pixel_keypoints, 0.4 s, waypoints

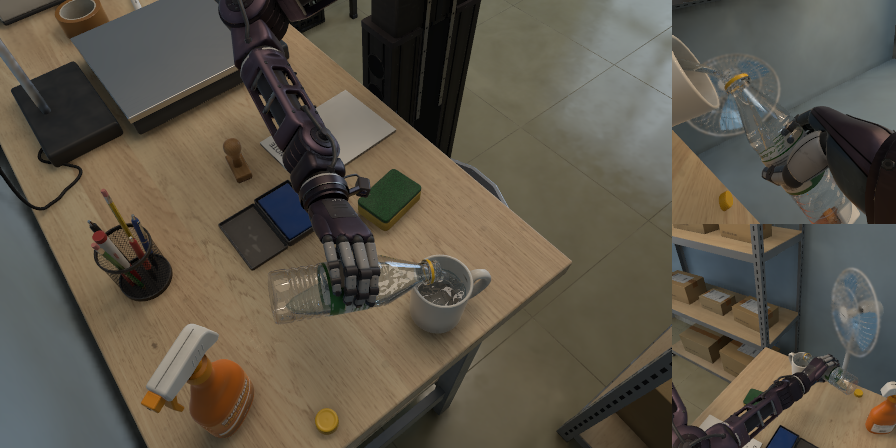R 21 83 620, 1 100 5, 43 4 -90, 48, tips 16 12 104, 17 74 106, 3 71 105, -10 70 102, -23 69 91. Camera 1601, -6 -55 -83

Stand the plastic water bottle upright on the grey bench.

R497477526509609527519623544t502545481i500481499m501482496r500494499l500498500
